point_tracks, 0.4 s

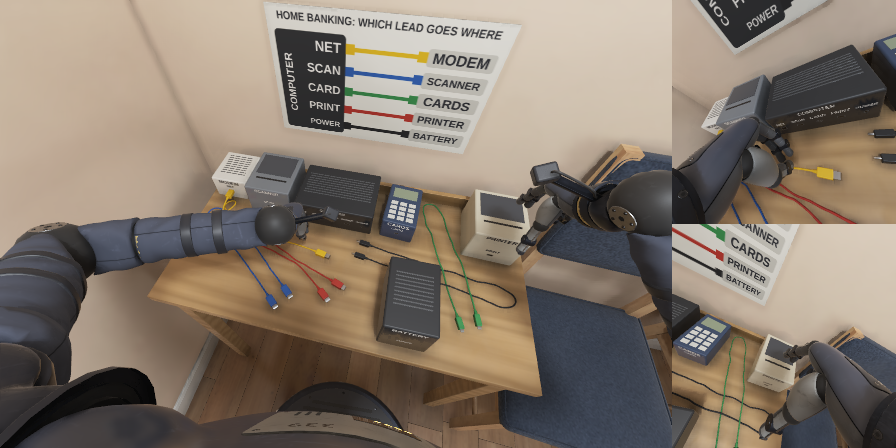R 350 -1 534, -13 53 84, 40 -74 54, 96, tips 15 -12 123, 23 106 124, 6 106 125, -10 41 66, -21 39 60. L -84 25 733, 14 56 81, 16 80 -58, 2, tips 15 -40 123, 23 -58 125, 6 -56 124, -10 -40 66, -21 -39 59. Base. Head 9 54. Camera 685, 0 -58 -81
0: (577.1, 179.7, 0.434)
1: (521.7, 246.8, 0.503)
2: (525.1, 200.5, 0.565)
3: (0.015, -0.012, 0.123)
4: (0.023, 0.106, 0.124)
5: (0.006, 0.106, 0.125)
6: (-0.010, 0.041, 0.066)
7: (-0.021, 0.039, 0.060)
10: (289.5, 203.8, 0.636)
11: (302.4, 236.4, 0.727)
12: (301.6, 229.4, 0.740)
13: (0.015, -0.040, 0.123)
14: (0.023, -0.058, 0.125)
15: (0.006, -0.056, 0.124)
16: (-0.010, -0.040, 0.066)
17: (-0.021, -0.039, 0.059)
base: (0.000, 0.000, 0.000)
head: (0.150, 0.950)

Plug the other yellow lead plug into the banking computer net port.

0: (577.0, 179.7, 0.434)
1: (521.6, 246.8, 0.503)
2: (525.0, 200.5, 0.565)
5: (0.005, 0.106, 0.125)
7: (-0.020, 0.038, 0.061)
10: (291.7, 204.2, 0.638)
11: (303.0, 242.0, 0.720)
12: (304.7, 226.1, 0.748)
13: (0.015, -0.025, 0.124)
14: (0.024, -0.068, 0.125)
15: (0.006, -0.069, 0.125)
17: (-0.021, -0.039, 0.060)
head: (0.148, 0.950)
